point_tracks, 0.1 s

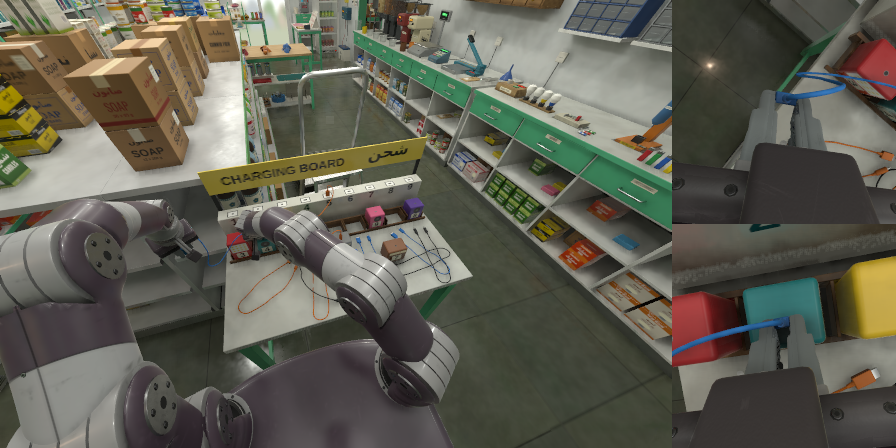R -281 44 859, -15 21 97, 96 -22 20, 11. L -443 77 658, -27 42 87, 70 -53 48, 16. Base. Camera 775, 0 -67 -74
0: (255.7, 228.8, 0.743)
1: (257.4, 235.4, 0.856)
2: (265.8, 233.6, 0.862)
10: (168.9, 233.8, 0.554)
11: (190.4, 245.8, 0.667)
12: (177.8, 253.0, 0.649)
base: (0.000, 0.000, 0.000)

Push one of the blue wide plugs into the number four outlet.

0: (255.7, 229.3, 0.746)
1: (259.0, 236.0, 0.859)
2: (264.5, 234.8, 0.863)
10: (169.0, 233.6, 0.555)
11: (187.6, 247.2, 0.663)
12: (180.7, 251.2, 0.654)
